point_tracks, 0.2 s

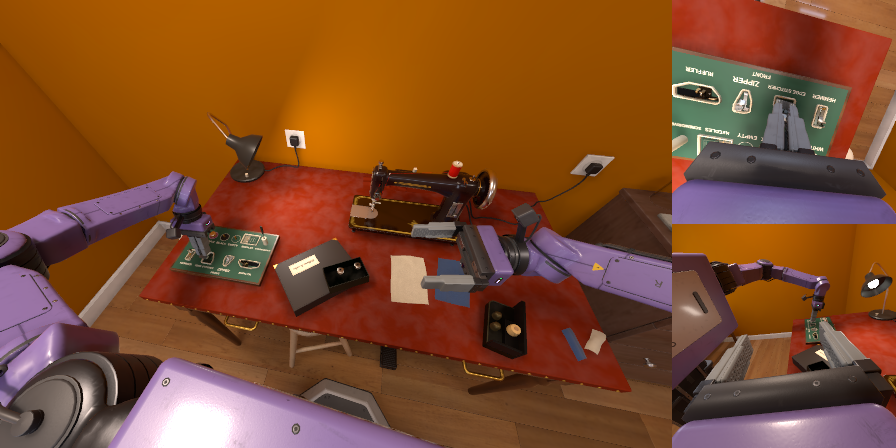R 155 54 423, -100 1 8, 4 -78 63, 94. L -411 80 745, -3 81 58, -99 -11 10, 8. Base. Camera 694, 0 -63 -78
0: (494.8, 253.6, 0.413)
1: (429.7, 284.0, 0.388)
2: (417.6, 228.0, 0.459)
10: (189.6, 216.9, 0.675)
11: (197.9, 248.4, 0.746)
12: (206.4, 249.5, 0.743)
base: (0.000, 0.000, 0.000)

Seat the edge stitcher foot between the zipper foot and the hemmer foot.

0: (495.0, 253.7, 0.413)
1: (429.9, 284.0, 0.388)
2: (417.7, 228.0, 0.459)
10: (191.6, 220.3, 0.686)
11: (201.0, 251.1, 0.758)
12: (207.1, 251.8, 0.756)
